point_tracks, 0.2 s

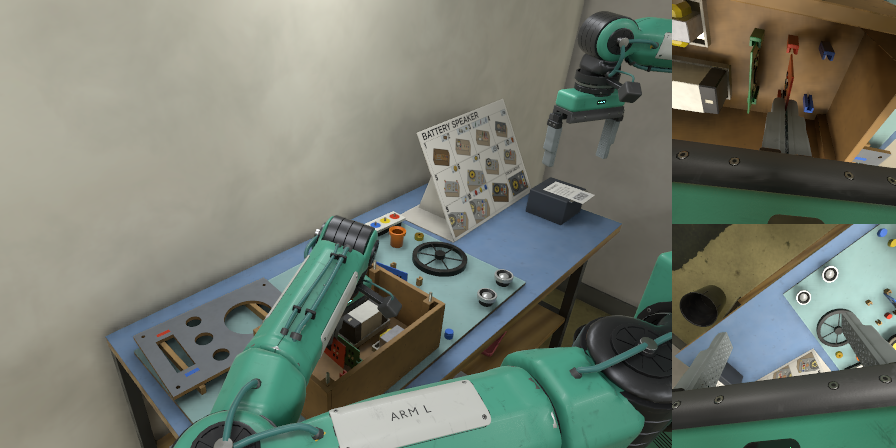R 445 -128 923, 0 86 51, -95 16 -26, 110. L -11 190 852, -13 77 62, -72 35 -59, 1. Base. Camera 716, 0 -86 -51
0: (592.4, 89.3, 0.861)
1: (603.8, 149.8, 0.939)
2: (545.7, 158.3, 0.906)
10: (338.3, 285.5, 0.778)
11: (324.2, 337.2, 0.846)
12: (333.0, 331.4, 0.859)
base: (0.000, 0.000, 0.000)

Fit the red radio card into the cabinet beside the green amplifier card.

0: (592.6, 89.5, 0.861)
1: (603.9, 150.0, 0.940)
2: (545.8, 158.4, 0.905)
10: (338.7, 290.1, 0.781)
11: (324.2, 340.6, 0.851)
12: (332.8, 334.9, 0.862)
